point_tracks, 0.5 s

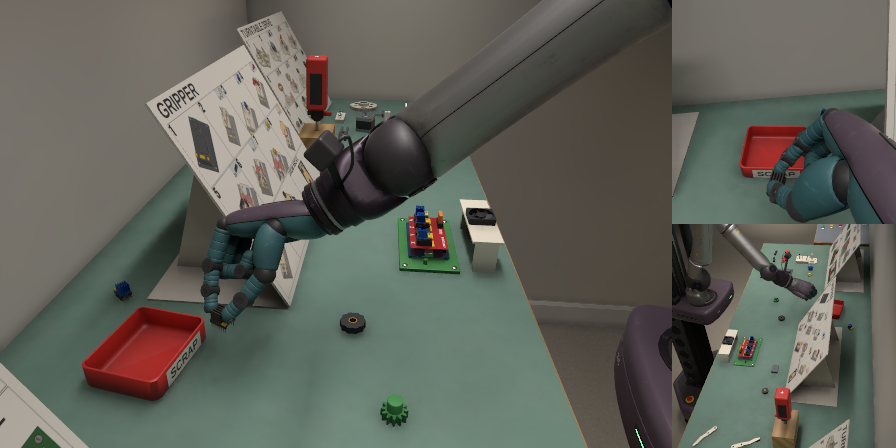R -117 82 526, -39 92 -5, -84 -34 41, 2, tips 15 35 124, 16 57 125, 7 45 63, -10 43 56, -22 41 51. Base. Camera 1259, 1 -89 -46
0: (267.6, 196.2, 0.532)
1: (228.9, 307.8, 0.522)
2: (213.1, 299.3, 0.530)
3: (0.015, 0.035, 0.124)
4: (0.016, 0.057, 0.125)
5: (0.007, 0.045, 0.063)
6: (-0.010, 0.043, 0.056)
7: (-0.022, 0.041, 0.051)
base: (0.000, 0.000, 0.000)

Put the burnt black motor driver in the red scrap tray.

0: (219.3, 201.6, 0.531)
1: (169.8, 306.2, 0.534)
2: (162.0, 296.5, 0.547)
3: (0.016, 0.044, 0.121)
4: (0.017, 0.048, 0.122)
5: (0.006, 0.045, 0.064)
